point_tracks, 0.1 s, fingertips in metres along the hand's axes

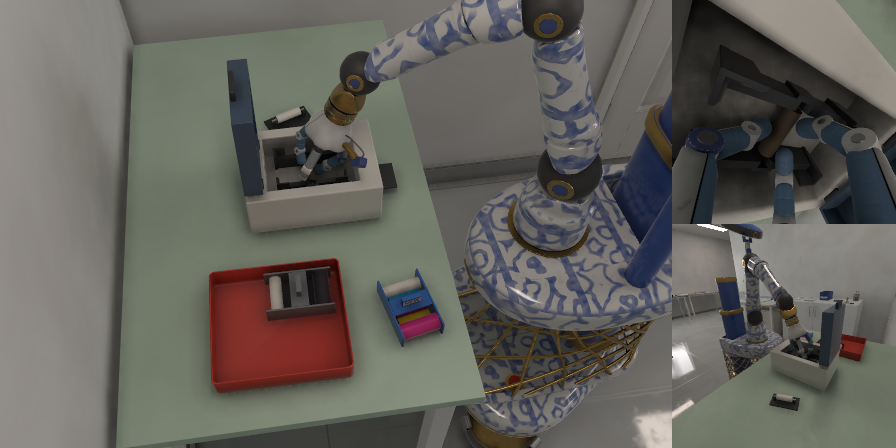R -53 -112 1376, -38 58 72, -91 -12 -39, 27, tips 0 -22 147, 19 11 146, -19 11 147. Base. Camera 1137, -2 -58 -82
0: (331.2, 124.6, 1.290)
1: (319.4, 168.0, 1.385)
2: (297.0, 164.4, 1.367)
3 thumb: (0.000, -0.022, 0.147)
4 index: (0.019, 0.011, 0.146)
5 middle: (-0.019, 0.011, 0.147)
base: (0.000, 0.000, 0.000)

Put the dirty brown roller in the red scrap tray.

0: (330.2, 126.2, 1.293)
1: (316.8, 169.1, 1.387)
2: (297.8, 166.0, 1.371)
3 thumb: (0.000, -0.017, 0.147)
4 index: (0.016, 0.009, 0.147)
5 middle: (-0.015, 0.008, 0.147)
